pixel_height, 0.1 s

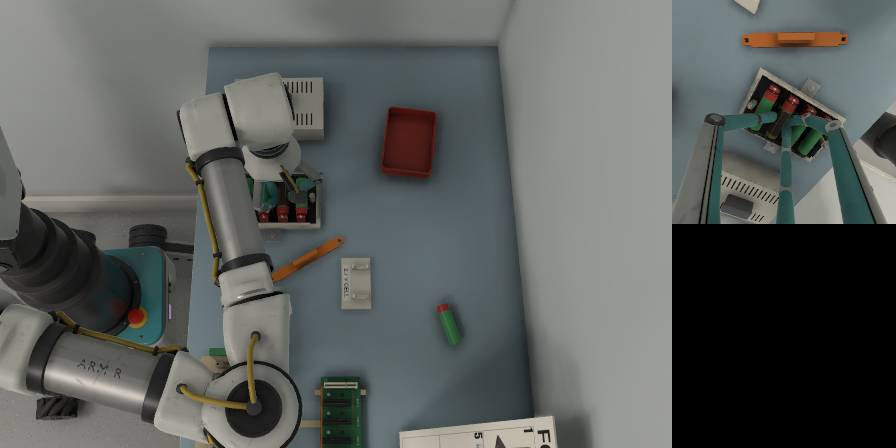R -95 1053 439, 0 100 1, -100 0 -1, 8, tips 0 -18 196, 4 6 199, -2 6 198. Camera 1071, 0 94 35, 100 0 0

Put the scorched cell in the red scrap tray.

R280197014499500500554t500533487i453470467m544470469
